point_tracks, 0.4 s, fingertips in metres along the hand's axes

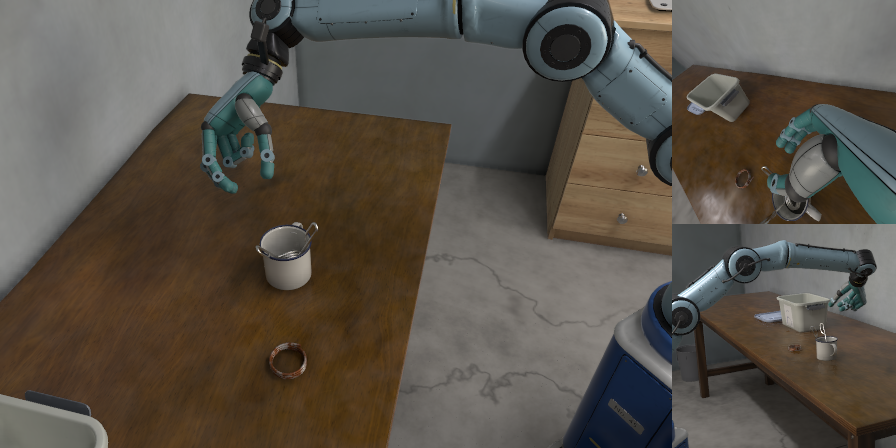R -140 -76 896, 30 95 -10, -94 31 13, 43, tips 18 25 148, 28 86 149, 7 86 149, -12 48 79, -25 46 71. Camera 741, -1 -75 -66
0: (224.0, 103.5, 0.908)
1: (264.2, 168.0, 0.892)
2: (227.0, 181.1, 0.900)
3 thumb: (0.018, 0.025, 0.148)
4 index: (0.028, 0.086, 0.149)
5 middle: (0.007, 0.086, 0.149)
6 ring: (-0.012, 0.048, 0.079)
7 little: (-0.025, 0.046, 0.071)

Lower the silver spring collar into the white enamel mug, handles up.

done
